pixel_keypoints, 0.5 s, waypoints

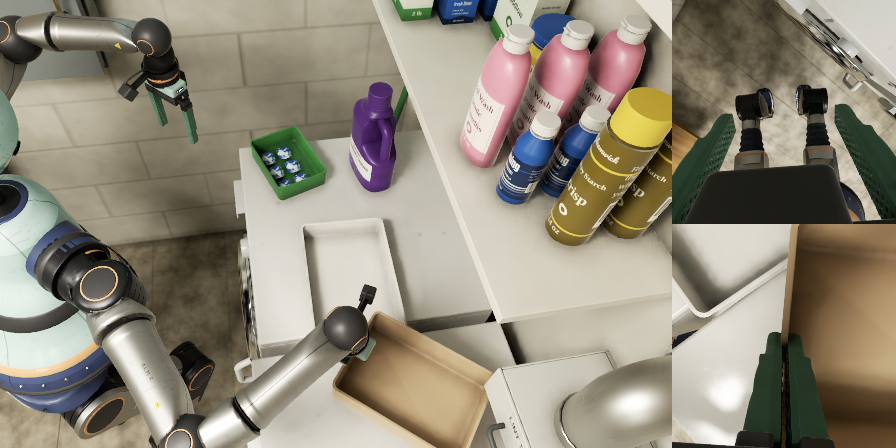R 35 246 1016, 8 38 92, 86 43 -26, 2. L -345 -208 1138, -4 58 81, 82 48 -30, 80. Camera 1093, 4 -58 -81

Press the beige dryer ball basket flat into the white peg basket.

R501517622509549604513558603 L330291500359371500326342500
